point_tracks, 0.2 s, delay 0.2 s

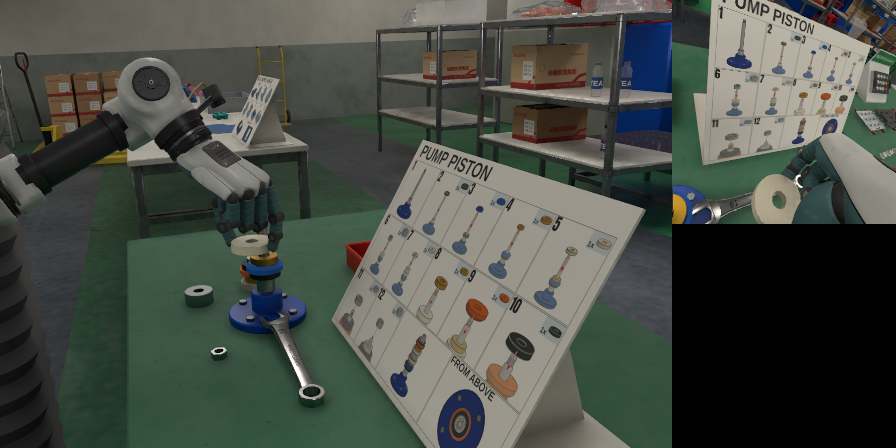R -111 20 812, 10 91 40, 90 9 -43, 31, tips 14 15 124, 15 78 125, 6 45 63, -10 43 56, -22 41 51. Base. Camera 1209, -4 -96 -29
0: (235.6, 150.6, 0.763)
1: (234.6, 236.0, 0.823)
2: (267.1, 240.1, 0.801)
3: (0.014, 0.015, 0.124)
4: (0.015, 0.078, 0.125)
5: (0.006, 0.045, 0.063)
6: (-0.010, 0.043, 0.056)
7: (-0.022, 0.041, 0.051)
base: (0.000, 0.000, 0.000)

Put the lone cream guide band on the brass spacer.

0: (243.1, 92.5, 0.823)
1: (242.0, 176.8, 0.877)
2: (265.9, 177.5, 0.868)
3: (0.015, 0.032, 0.121)
4: (0.016, 0.061, 0.122)
7: (-0.021, 0.041, 0.051)
